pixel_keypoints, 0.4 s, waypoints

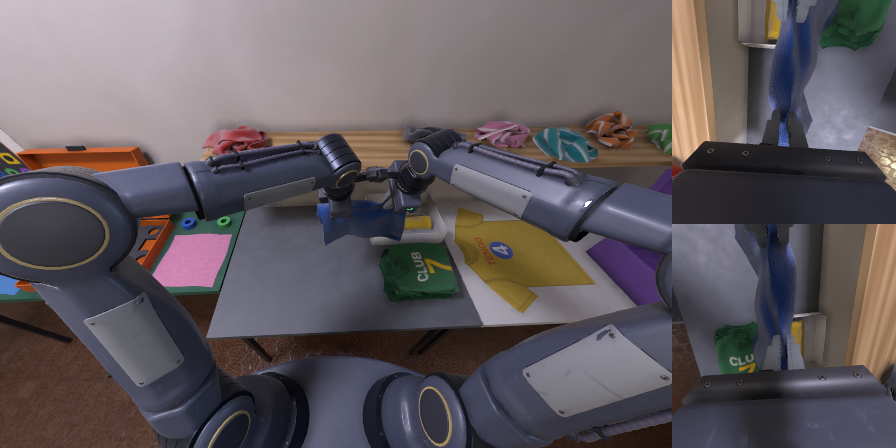R 138 -57 597, -15 28 95, -9 -96 27, 8. L 13 -45 589, 6 26 96, 9 96 -27, 11. Base. Head 0 48. Camera 773, 0 -67 -74

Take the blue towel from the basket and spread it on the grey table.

R571436501551472502550462499 L502445501504480502503467499 B480582514 E501500
